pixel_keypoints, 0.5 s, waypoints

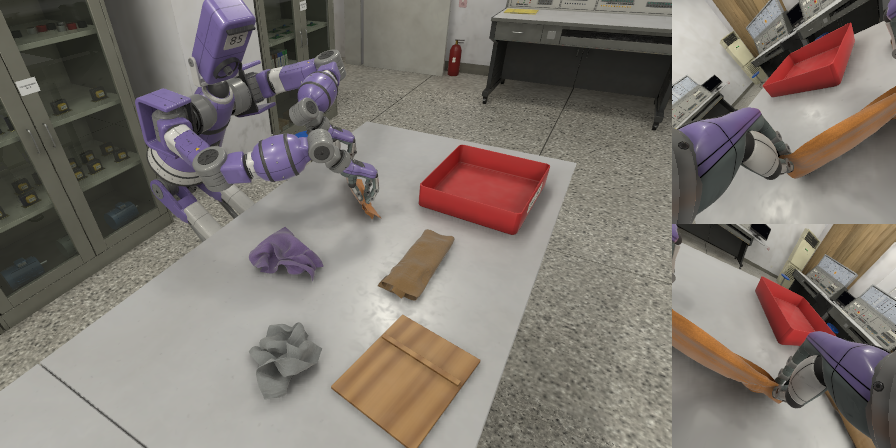R 85 -82 1245, 14 79 60, 96 -25 10, 0, tips 17 34 124, 21 50 125, 4 49 126, -13 47 121. L 35 -203 1415, 14 79 60, -96 25 -10, 0, tips 15 -39 125, 22 -50 126, 5 -49 125, -13 -47 121. Base. Camera 1543, -4 -81 -59

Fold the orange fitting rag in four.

R510415505512470505521466505t502525490i498483492m501492496r500501500 L493369504497418505502416504t503473488i498517492m500507496r500500500
